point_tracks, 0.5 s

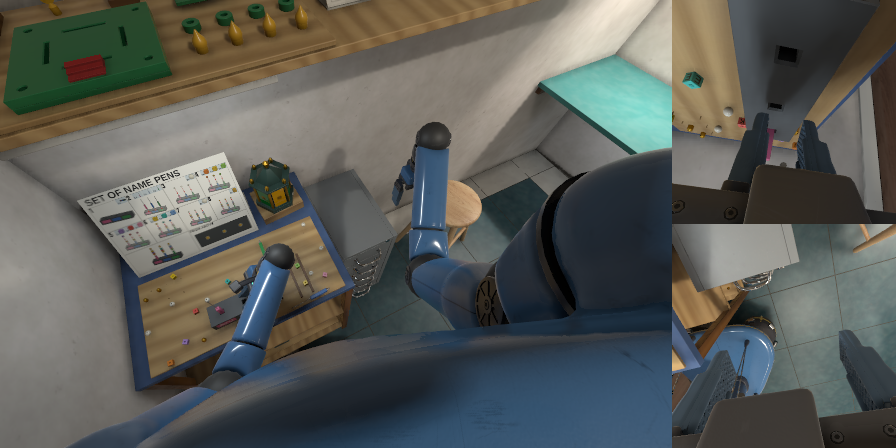R 227 -88 860, 0 50 87, 94 -31 18, 94. L -267 225 847, -55 62 55, 44 78 -44, 28. Base. Camera 927, 0 -50 -87
0: (420.6, 167.2, 0.756)
1: (393.3, 199.4, 0.850)
2: (426.9, 188.5, 0.870)
10: (261.7, 278.0, 0.781)
11: (247.6, 306.2, 0.836)
12: (242.8, 291.7, 0.858)
base: (0.000, 0.000, 0.000)

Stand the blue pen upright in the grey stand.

0: (420.5, 167.2, 0.756)
1: (393.2, 199.4, 0.850)
2: (426.8, 188.4, 0.870)
10: (271.7, 283.6, 0.756)
11: (284.5, 302.0, 0.852)
12: (278.5, 288.0, 0.873)
